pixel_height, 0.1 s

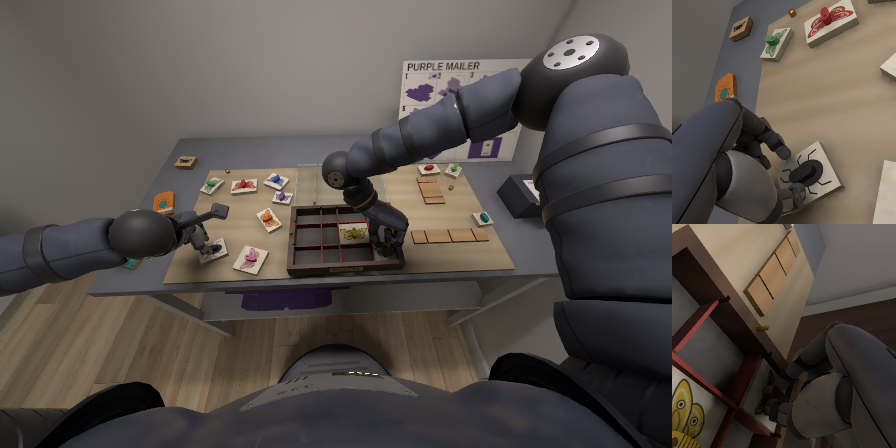R 120 469 266, 4 89 -45, 100 -2 5, 2, tips 15 34 124, 16 58 126, 7 45 66, -10 42 59, -21 41 53. L -314 468 277, 0 100 0, 47 0 -88, 14, tips 15 -26 124, 15 -68 126, 7 -43 74, -10 -40 66, -21 -39 60. Base. Camera 524, 0 81 58, 100 0 0

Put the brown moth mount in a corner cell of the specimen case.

R385248049500500500498t501505499i501494498m500500500r500500499l500500500 L205243056500500500501t500500500i500501500m500500499r500500500l500500500 B500500500
